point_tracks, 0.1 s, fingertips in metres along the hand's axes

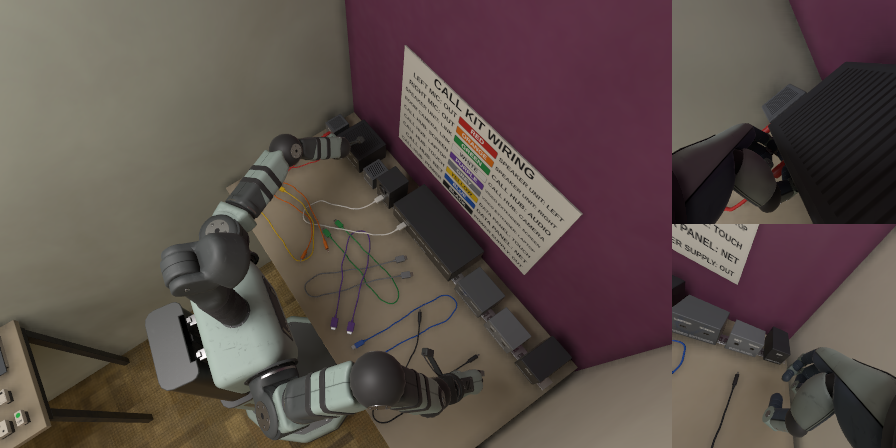R 322 381 1122, 8 21 97, 99 -10 -6, 11, tips 14 23 90, 15 56 91, 6 37 62, -8 34 55. L 12 -279 1645, 29 26 92, 54 75 -39, 1, tips 13 -30 90, 15 -47 92, 6 -38 52, -9 -37 47. Base. Camera 1411, -9 -42 -91
0: (472.2, 379.7, 1.005)
1: (455.6, 373.7, 1.123)
2: (467.9, 372.7, 1.121)
3 thumb: (0.014, 0.023, 0.090)
4 index: (0.015, 0.056, 0.091)
5 middle: (0.006, 0.037, 0.062)
6 ring: (-0.008, 0.034, 0.055)
10: (328.4, 133.5, 1.535)
11: (339.7, 149.9, 1.641)
12: (336.7, 146.2, 1.649)
13 thumb: (0.013, -0.030, 0.090)
14 index: (0.015, -0.047, 0.092)
15 middle: (0.006, -0.038, 0.052)
16 ring: (-0.009, -0.037, 0.047)
base: (0.000, 0.000, 0.000)

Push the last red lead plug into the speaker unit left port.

0: (474.8, 380.3, 1.010)
1: (457.9, 373.6, 1.128)
2: (470.9, 373.2, 1.126)
3 thumb: (0.014, 0.021, 0.090)
4 index: (0.015, 0.058, 0.091)
10: (330.8, 132.9, 1.533)
11: (342.2, 149.3, 1.639)
12: (339.3, 145.6, 1.647)
13 thumb: (0.015, -0.042, 0.084)
14 index: (0.018, -0.034, 0.084)
16 ring: (-0.009, -0.036, 0.047)
